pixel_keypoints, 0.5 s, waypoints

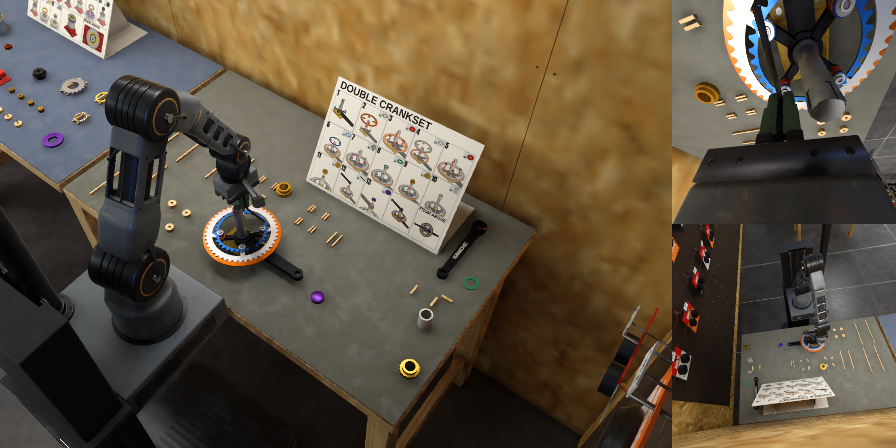R -235 -52 1542, 0 63 78, -67 58 -47, 4. Base. Camera 1273, 0 -63 -78

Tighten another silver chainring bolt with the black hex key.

R412415497418462497417470498 B500500500
